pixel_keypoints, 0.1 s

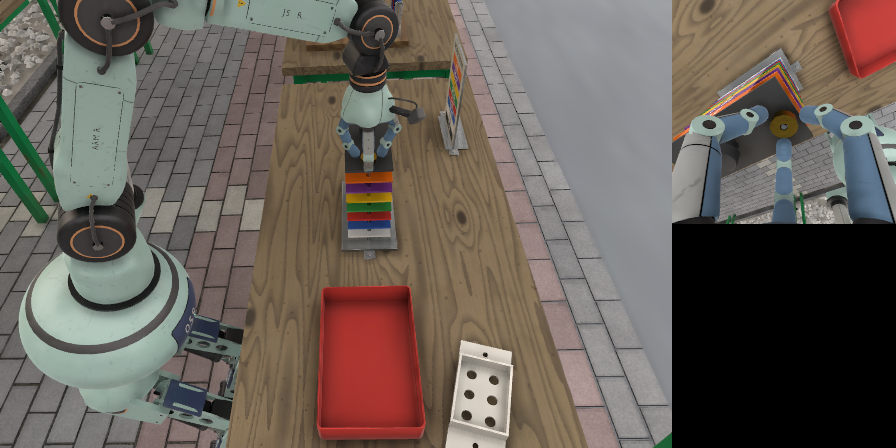R 60 -127 901, 5 68 73, -88 37 -28, 38, tips 0 -27 147, 24 13 146, -23 13 146. Base. Camera 823, -5 -68 -73

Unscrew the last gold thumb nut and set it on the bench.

R531312500543389500518403501t500503500i498499500m502499500 B500500500
